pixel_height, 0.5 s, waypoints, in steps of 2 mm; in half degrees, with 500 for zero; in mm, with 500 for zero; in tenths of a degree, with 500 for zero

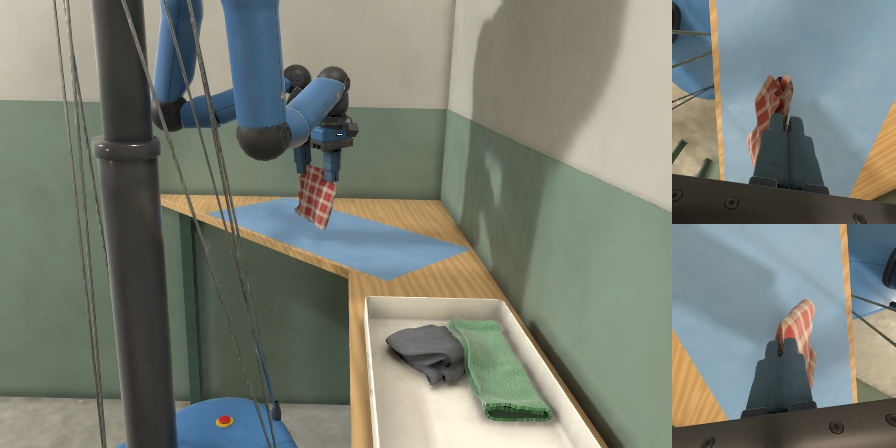R -6 271 1345, 0 100 9, -75 6 -65, 3. L -79 269 1428, 8 100 0, 75 -7 65, 5. Base. Camera 1241, 1 28 96, 100 -2 0

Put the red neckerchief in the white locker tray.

R351177496508483490497 L313170497507483488495 B500500500
